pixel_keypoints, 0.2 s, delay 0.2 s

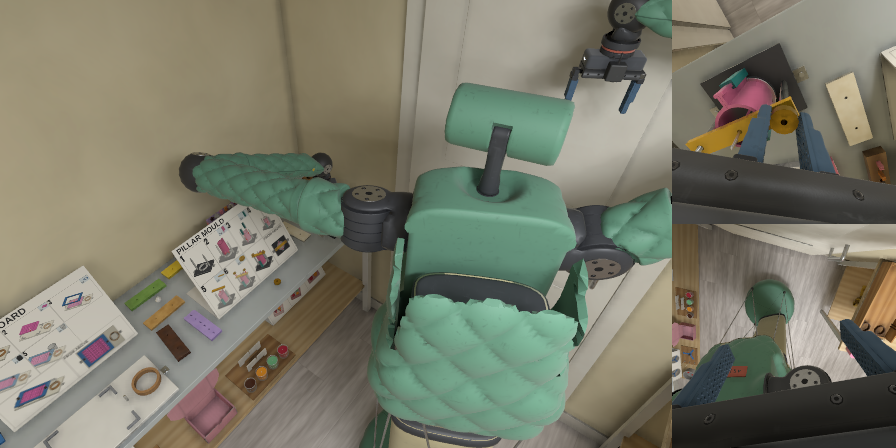R 592 -271 983, 4 73 69, 98 11 -18, 110. L -47 -72 1749, 5 72 69, -97 19 -13, 27. Base. Camera 1289, -4 -72 -69

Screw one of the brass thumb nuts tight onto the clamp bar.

R777244500725320500787325500 L486439500486472504490474496 B500500500
